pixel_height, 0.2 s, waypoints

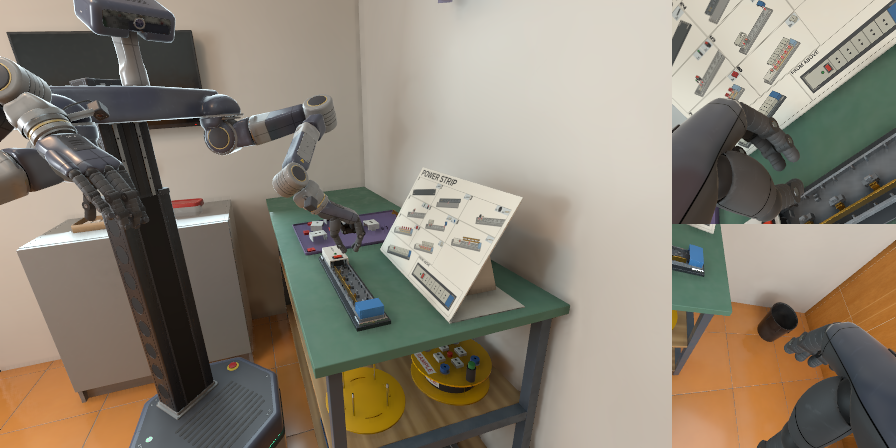R -378 141 519, 0 100 0, 94 0 -35, 96, tips 15 -12 123, 21 106 124, 4 106 125, -13 107 122, -28 104 102. L 13 347 809, 10 99 5, -97 11 -21, 15, tips 15 -32 124, 24 -62 126, 6 -61 125, -10 -40 66, -21 -39 60. Base. Camera 454, -2 33 95, 100 6 0

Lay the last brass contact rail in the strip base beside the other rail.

R113215313500500500500t500500500 L351234121500500500500t500500500i500500500m500500500r500500500l500500500 B500500500
